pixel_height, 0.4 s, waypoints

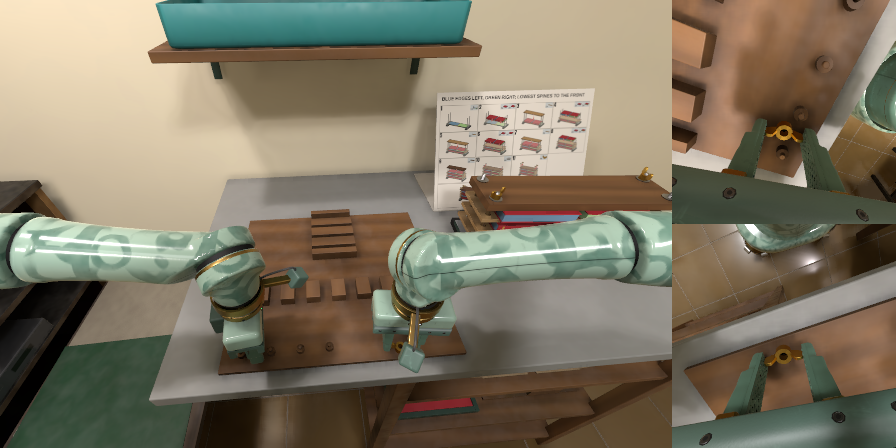R 110 475 226, 0 100 0, -100 0 4, 37. L -135 474 226, -1 100 -2, 22 -1 -97, 37. Base. Head 0 42. Camera 503, 0 67 74, 100 0 0

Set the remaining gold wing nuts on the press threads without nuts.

R401340034500500499490 L254340036500500500463 B500500500
